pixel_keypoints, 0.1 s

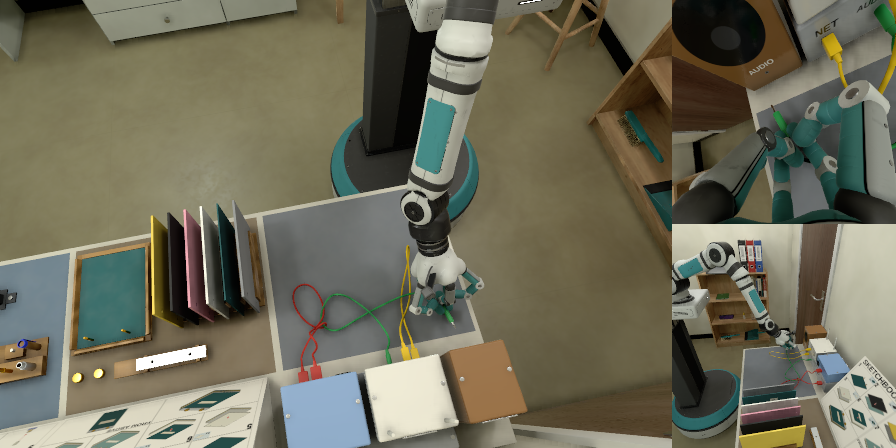R 229 177 876, 27 86 43, -25 -37 90, 14, tips 0 21 118, 26 -8 108, 8 7 148, -10 7 148, -26 -8 108. Base. Camera 927, -4 -40 -91

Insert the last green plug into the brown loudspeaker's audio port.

R603563497612640501608632488t500500500i500500500m490498496r510498497l500500500 B500500500
